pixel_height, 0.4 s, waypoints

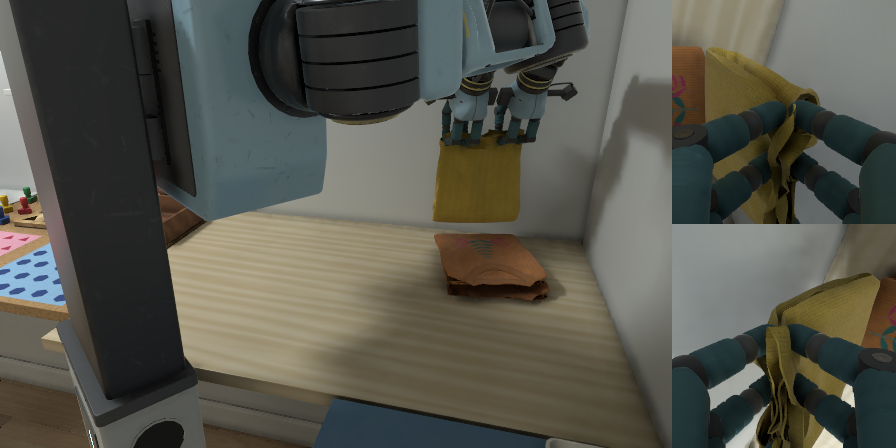R 349 219 989, -4 84 54, 7 54 -84, 0, tips 18 -9 129, 19 7 128, -19 8 128, -19 -9 129. L 239 219 981, -5 84 54, -7 -54 84, 0, tips 18 10 128, 19 -6 126, -19 -9 128, -19 8 129. Base. Camera 465, -1 38 93, 100 2 0

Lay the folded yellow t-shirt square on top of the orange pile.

R506148221501500500500t500523485i500466474m500465473r500536472 L454150221501500500500t500476486i500530478m500533476r500465474 B500500500
